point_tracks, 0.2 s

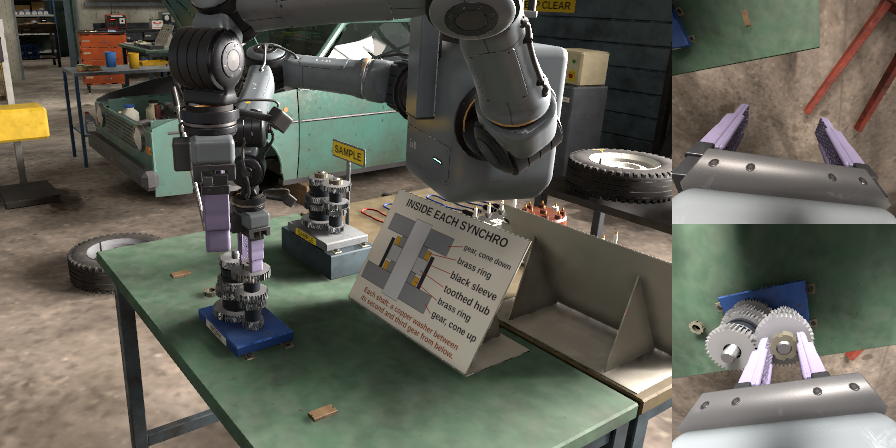R -182 82 1389, -2 94 34, 54 29 -79, 36. L -153 4 825, -1 94 34, 22 33 -92, 94. Base. Camera 732, 1 -94 -34
0: (248.3, 208.2, 1.348)
1: (244.1, 257.0, 1.411)
2: (255.8, 266.0, 1.367)
10: (209.9, 132.4, 0.784)
11: (217.4, 242.0, 0.773)
12: (212.4, 211.5, 0.877)
base: (0.000, 0.000, 0.000)

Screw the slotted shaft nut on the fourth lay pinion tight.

0: (248.3, 207.3, 1.347)
1: (247.0, 254.8, 1.418)
2: (252.7, 266.6, 1.358)
10: (209.8, 132.2, 0.784)
11: (217.2, 241.8, 0.773)
12: (212.3, 211.3, 0.877)
